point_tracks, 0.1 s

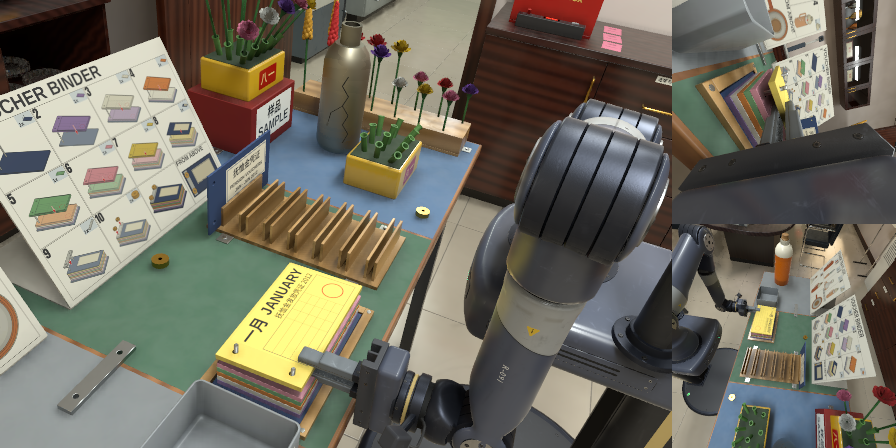R -34 174 716, -92 -27 27, 8 -82 -57, 7. Base. Camera 621, 11 -81 -58
0: (398.2, 394.2, 0.683)
1: (307.5, 367.7, 0.724)
2: (308.6, 353.0, 0.708)
base: (0.000, 0.000, 0.000)

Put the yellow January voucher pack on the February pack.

0: (398.4, 393.6, 0.683)
1: (307.5, 371.1, 0.728)
2: (309.1, 348.3, 0.704)
